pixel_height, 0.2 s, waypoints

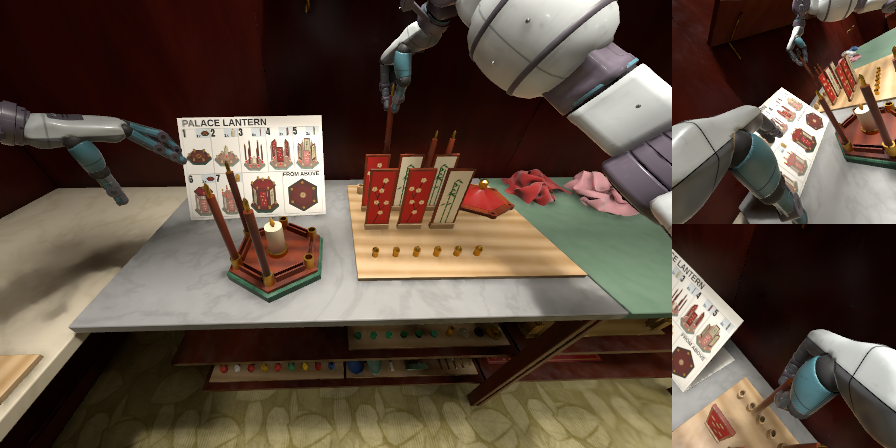R 148 125 668, 0 100 0, -38 0 93, 2, tips 21 42 152, 25 72 155, 9 56 79. L -408 226 449, 24 94 26, -65 35 -68, 119, tips 22 14 152, 30 -130 154, 6 -130 154. Base. Head -1 39. Camera 432, 0 63 78, 100 0 0

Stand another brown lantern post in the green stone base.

R374102315499498501498t503513496i502487496m500500500 L149175206500500500500 B500500500
